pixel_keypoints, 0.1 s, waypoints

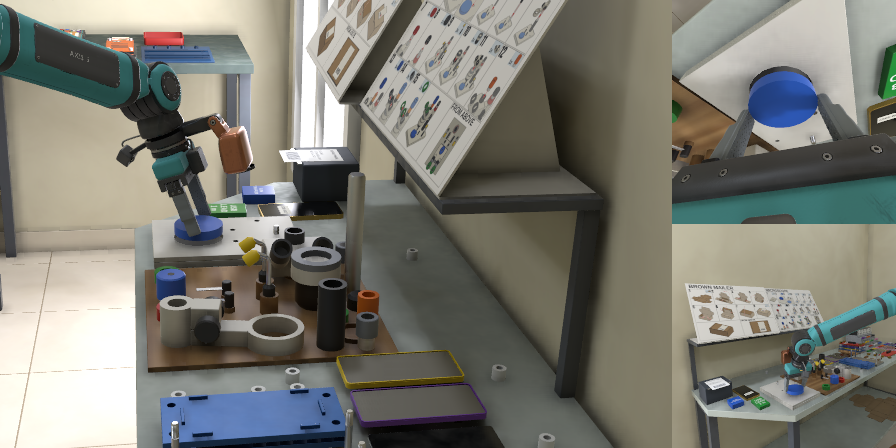R -228 -9 1662, 31 90 31, 7 -35 93, 79. Camera 637, 4 -94 -35

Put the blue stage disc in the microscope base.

R336404502356517504368489499
